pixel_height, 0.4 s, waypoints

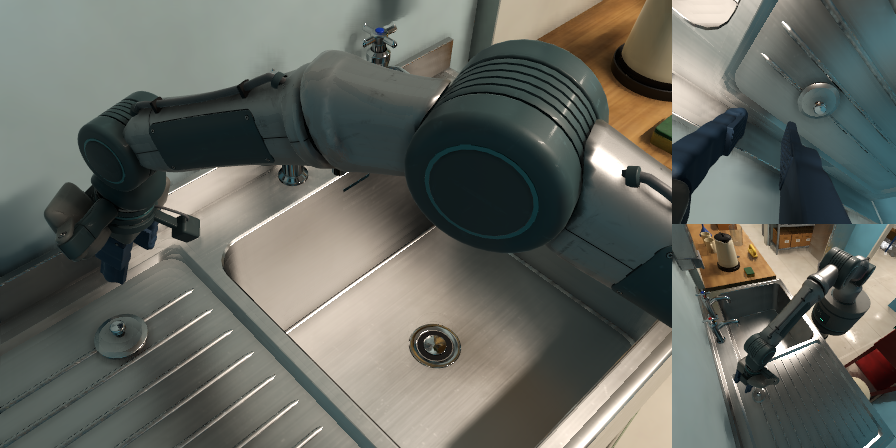R -279 648 531, -32 94 13, -39 -1 -92, 46. Camera 1004, 0 73 68, 100 1 0

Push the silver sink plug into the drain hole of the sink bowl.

R096314339
